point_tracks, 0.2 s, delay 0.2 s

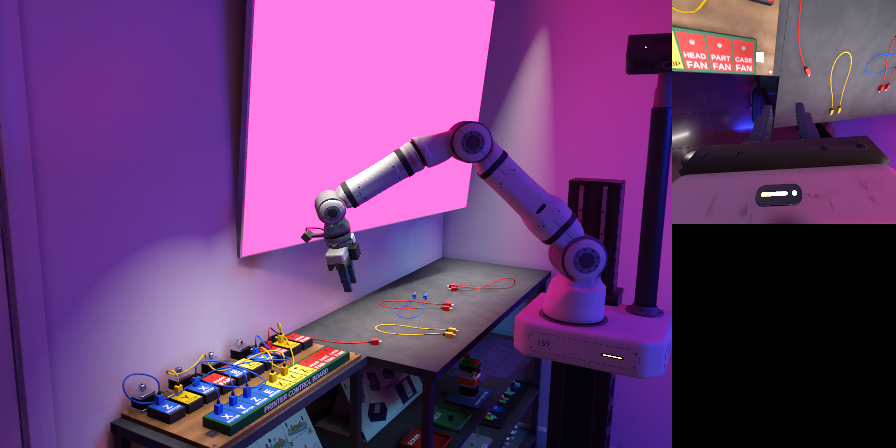R 36 155 1603, 23 88 42, 30 -47 83, 31. Base. Camera 654, 0 -98 -18
0: (338.6, 242.4, 1.552)
1: (346.2, 287.5, 1.582)
2: (351.6, 276.7, 1.624)
base: (0.000, 0.000, 0.000)

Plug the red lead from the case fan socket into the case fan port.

0: (349.9, 244.7, 1.592)
1: (366.2, 286.9, 1.616)
2: (366.9, 276.7, 1.662)
